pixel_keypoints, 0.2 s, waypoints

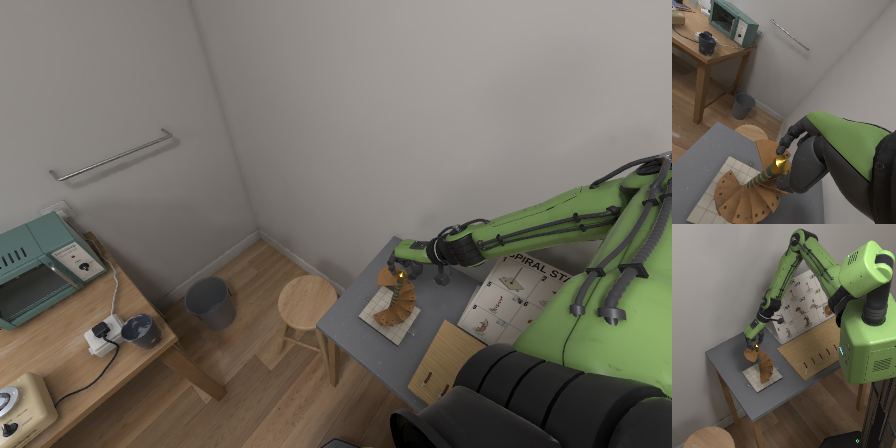R 180 133 730, -1 69 73, -73 -50 47, 15, tips 7 26 125, 24 67 125, 7 45 69, -11 42 62. Base. Head -29 46. Camera 859, 0 -70 -72

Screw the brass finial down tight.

R574530500568576503562569496t494509500i505492500m500500500r500500500
